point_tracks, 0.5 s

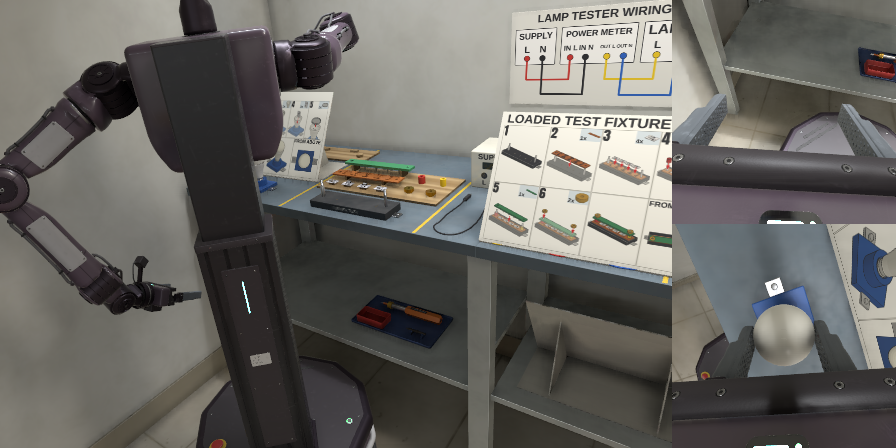R -265 -217 1585, -4 80 60, 77 -35 53, 57. L -437 190 1370, 47 5 88, 87 10 -48, 110. Base. Camera 1347, -12 -90 -42
0: (251.6, 122.8, 1.514)
1: (243.7, 160.0, 1.565)
2: (263.9, 153.5, 1.605)
10: (145.7, 293.4, 1.264)
11: (197.4, 294.1, 1.339)
12: (164.2, 286.3, 1.401)
base: (0.000, 0.000, 0.000)

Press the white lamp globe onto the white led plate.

0: (252.6, 125.9, 1.517)
1: (246.3, 162.5, 1.571)
2: (263.0, 157.1, 1.605)
10: (145.8, 293.4, 1.264)
11: (197.4, 294.1, 1.339)
12: (164.2, 286.3, 1.400)
